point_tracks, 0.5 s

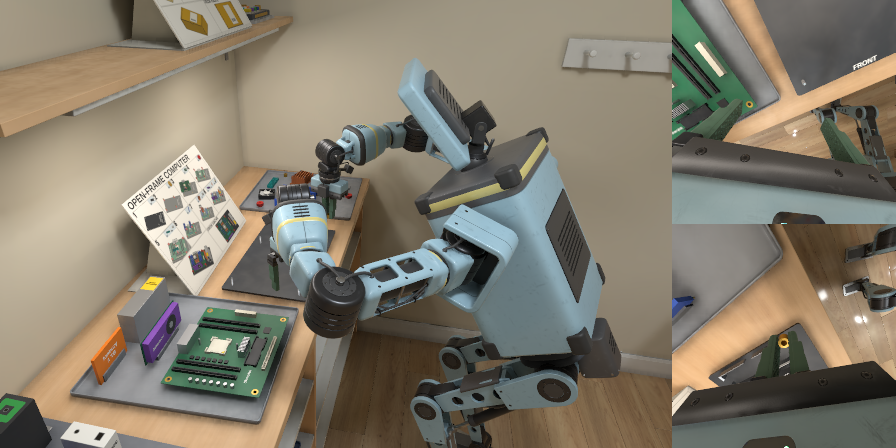R -23 -34 1509, -2 87 50, 84 29 -45, 13. L -97 127 1146, -1 87 49, 78 -30 55, 110. Base. Camera 786, 2 -87 -50
0: (328.6, 178.6, 1.449)
1: (323.7, 211.1, 1.516)
2: (332.3, 214.0, 1.501)
10: (294.0, 232.7, 1.087)
11: (316.8, 265.5, 1.182)
12: (272.9, 284.6, 1.111)
base: (0.000, 0.000, 0.000)

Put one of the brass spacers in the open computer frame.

0: (319.3, 196.6, 1.340)
1: (315.7, 232.6, 1.398)
2: (322.3, 232.3, 1.401)
10: (293.8, 232.9, 1.087)
11: (316.7, 265.7, 1.182)
12: (272.8, 284.8, 1.111)
